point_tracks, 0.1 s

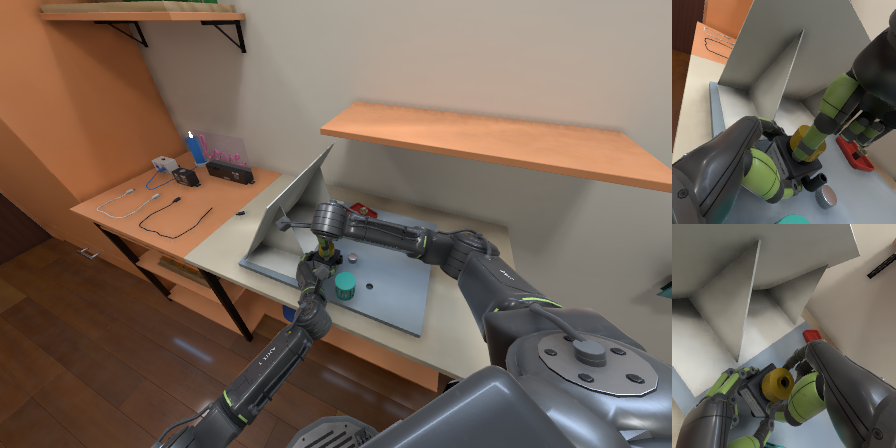R -26 69 670, 0 74 67, 3 -67 74, 33, tips 15 12 125, 15 77 126, 6 44 64, -10 43 57, -22 42 52. L -35 116 693, 50 -20 84, 83 37 -41, 60, tips 15 -11 124, 24 -86 125, 6 -85 126, -10 -43 56, -22 -42 51. Base. Head -25 42. Camera 608, 0 -74 -67
0: (324.8, 215.3, 0.590)
1: (325.6, 253.2, 0.651)
2: (326.6, 239.7, 0.690)
3: (0.015, 0.012, 0.125)
4: (0.015, 0.077, 0.126)
5: (0.006, 0.044, 0.064)
6: (-0.010, 0.043, 0.057)
7: (-0.022, 0.042, 0.052)
10: (298.4, 276.6, 0.592)
11: (334.5, 267.0, 0.676)
12: (313.1, 255.5, 0.709)
13: (0.015, -0.011, 0.124)
14: (0.024, -0.086, 0.125)
15: (0.006, -0.085, 0.126)
16: (-0.010, -0.043, 0.056)
17: (-0.022, -0.042, 0.051)
base: (0.000, 0.000, 0.000)
head: (-0.432, 0.736)

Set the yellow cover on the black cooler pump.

0: (324.6, 215.1, 0.591)
1: (329.0, 253.1, 0.651)
2: (323.1, 239.3, 0.692)
3: (0.015, 0.011, 0.124)
4: (0.016, 0.083, 0.126)
5: (0.006, 0.044, 0.069)
6: (-0.010, 0.040, 0.061)
7: (-0.021, 0.040, 0.057)
10: (298.2, 276.5, 0.592)
11: (332.2, 265.7, 0.680)
12: (314.8, 256.4, 0.707)
13: (0.020, -0.057, 0.110)
14: (0.022, -0.061, 0.122)
15: (0.006, -0.061, 0.119)
16: (-0.011, -0.043, 0.056)
